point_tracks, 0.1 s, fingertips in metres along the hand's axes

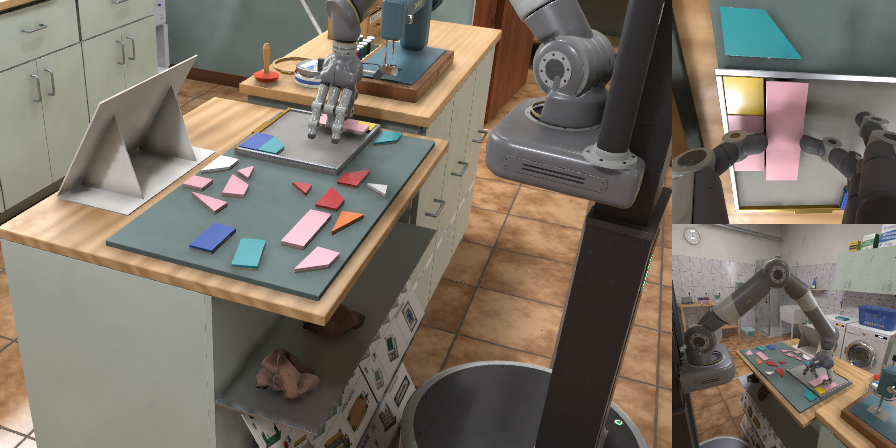R 8 -251 1945, -7 90 44, -37 39 -85, 38, tips 0 -32 158, 30 100 174, 0 30 161, -30 100 174. Base. Camera 756, 5 -88 -48
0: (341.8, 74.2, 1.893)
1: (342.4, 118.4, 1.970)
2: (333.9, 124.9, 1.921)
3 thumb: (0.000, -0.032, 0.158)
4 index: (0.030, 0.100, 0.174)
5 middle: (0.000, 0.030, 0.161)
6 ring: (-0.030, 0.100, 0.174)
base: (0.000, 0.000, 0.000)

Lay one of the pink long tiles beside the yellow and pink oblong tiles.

0: (341.6, 77.1, 1.896)
1: (341.1, 121.9, 1.967)
2: (335.0, 126.8, 1.931)
3 thumb: (0.000, -0.028, 0.157)
4 index: (0.030, 0.101, 0.173)
5 middle: (0.000, 0.024, 0.158)
